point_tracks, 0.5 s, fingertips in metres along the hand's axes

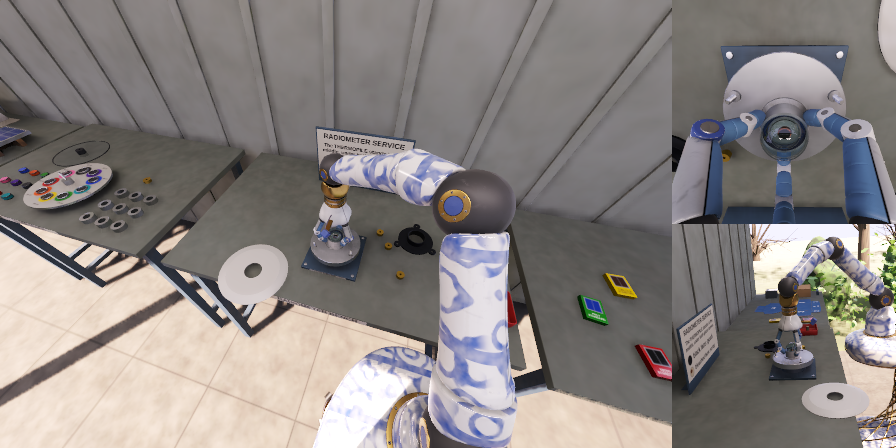R -1 39 751, 1 67 74, -69 -53 49, 49, tips 0 -32 146, 28 16 146, -28 16 146. Base. Head 17 48. Camera 671, 0 -67 -74
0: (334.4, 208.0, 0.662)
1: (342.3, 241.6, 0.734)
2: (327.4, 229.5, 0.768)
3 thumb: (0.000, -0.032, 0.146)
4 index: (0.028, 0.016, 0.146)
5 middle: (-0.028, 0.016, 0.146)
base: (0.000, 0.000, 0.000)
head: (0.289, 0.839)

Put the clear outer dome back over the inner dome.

0: (334.4, 208.6, 0.662)
1: (343.4, 243.1, 0.732)
2: (326.3, 229.1, 0.771)
3 thumb: (0.000, -0.039, 0.146)
4 index: (0.034, 0.019, 0.146)
5 middle: (-0.034, 0.019, 0.147)
head: (0.287, 0.839)
